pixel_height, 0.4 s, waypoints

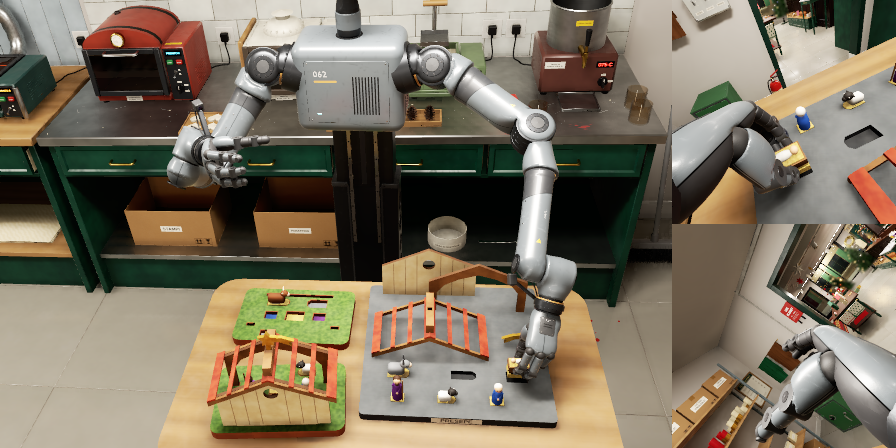R -210 649 1096, 94 -17 -29, -31 -13 -94, 96, tips 17 -13 122, 29 106 123, 6 107 125, -18 107 121. L 330 1183 998, -29 96 3, 11 1 99, 25, tips 17 -22 124, 25 -64 124, 6 -64 125, -13 -40 59. Base. Camera 1251, -4 60 80, 100 7 0

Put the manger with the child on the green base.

R250151603 L514360080500500500485t501486497i499507498m500509497r500499499 B500500500
